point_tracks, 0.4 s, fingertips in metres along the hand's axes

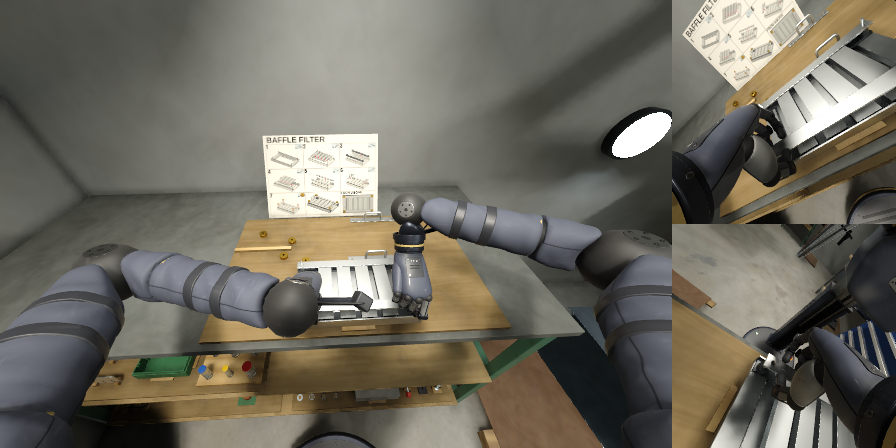R 170 185 515, -1 76 65, 4 65 -76, 9, tips 19 30 108, 19 61 109, 6 45 63, -10 43 56, -22 42 52. L -49 190 510, 0 75 66, 4 66 -75, 9, tips 18 -29 108, 19 -61 108, 6 -45 62, -10 -43 55, -22 -42 51. Base. Camera 1401, 0 -76 -65
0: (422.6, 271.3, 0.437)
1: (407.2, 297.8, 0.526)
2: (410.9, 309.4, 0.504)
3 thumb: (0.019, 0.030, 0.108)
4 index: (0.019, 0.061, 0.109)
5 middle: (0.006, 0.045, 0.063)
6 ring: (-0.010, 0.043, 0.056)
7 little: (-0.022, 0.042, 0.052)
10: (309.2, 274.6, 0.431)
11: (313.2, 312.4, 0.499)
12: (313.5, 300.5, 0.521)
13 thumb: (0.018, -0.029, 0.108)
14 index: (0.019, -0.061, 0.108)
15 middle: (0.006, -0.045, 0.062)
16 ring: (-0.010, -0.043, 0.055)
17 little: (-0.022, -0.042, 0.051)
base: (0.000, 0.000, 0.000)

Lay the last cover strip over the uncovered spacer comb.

0: (422.7, 271.7, 0.438)
1: (408.3, 299.8, 0.524)
2: (411.0, 307.9, 0.508)
3 thumb: (0.018, 0.041, 0.101)
4 index: (0.021, 0.048, 0.102)
6 ring: (-0.010, 0.042, 0.057)
7 little: (-0.021, 0.042, 0.052)
10: (310.3, 276.1, 0.431)
11: (313.8, 312.1, 0.502)
12: (314.0, 303.8, 0.517)
13 thumb: (0.018, -0.041, 0.102)
14 index: (0.021, -0.049, 0.101)
15 middle: (0.006, -0.045, 0.063)
16 ring: (-0.010, -0.044, 0.055)
